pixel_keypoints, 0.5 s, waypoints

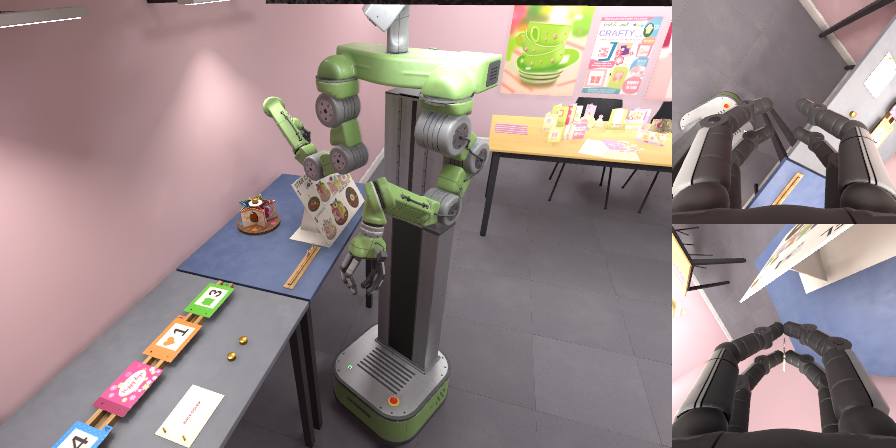R -139 -356 1778, 42 41 81, -59 80 -10, 0, tips 18 -7 146, 18 6 146, -18 7 146, -18 -7 146. L 63 166 1065, -17 94 29, -93 -6 -36, 24, tips 19 20 147, 18 -20 146, -18 -20 146, -18 20 146. Base. Camera 952, -4 -85 -53

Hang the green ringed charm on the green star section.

R431365529443396520440398522t500502499i500497499m500497499r500504499 L531530500514592499531592501t500501499i500500500m500500500r500500499 B500500500
